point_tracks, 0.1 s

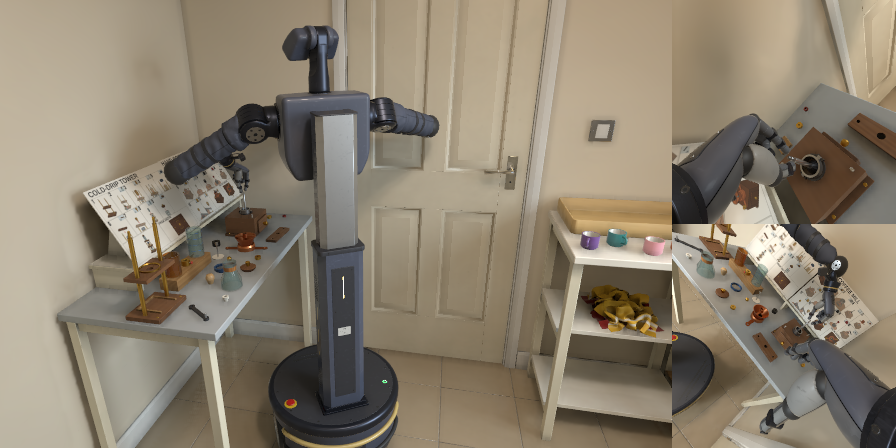R -30 -231 1957, 3 93 36, -99 7 -10, 96, tips 15 -12 123, 21 106 124, 4 106 125, -13 107 122, -28 104 102. L -411 -155 2039, 3 93 36, -48 33 -82, 5, tips 15 -32 125, 16 -61 126, 7 -43 71, -10 -41 65, -22 -40 58. Base. Camera 1541, -3 -93 -36
0: (327.0, 140.6, 1.913)
1: (341.4, 168.0, 1.962)
2: (314.3, 169.5, 1.951)
3: (0.015, -0.012, 0.123)
4: (0.021, 0.106, 0.124)
5: (0.004, 0.106, 0.125)
6: (-0.013, 0.107, 0.122)
7: (-0.028, 0.104, 0.102)
10: (239.4, 161.4, 1.996)
11: (240.3, 188.7, 2.029)
12: (243.9, 187.2, 2.049)
13: (0.015, -0.032, 0.125)
14: (0.016, -0.061, 0.126)
15: (0.007, -0.043, 0.071)
16: (-0.010, -0.041, 0.065)
17: (-0.022, -0.040, 0.058)
base: (0.000, 0.000, 0.000)

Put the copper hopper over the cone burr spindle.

10: (239.2, 159.2, 1.992)
11: (240.1, 186.6, 2.025)
12: (243.7, 185.1, 2.046)
14: (0.015, -0.061, 0.126)
15: (0.007, -0.043, 0.072)
16: (-0.010, -0.041, 0.066)
17: (-0.021, -0.040, 0.059)
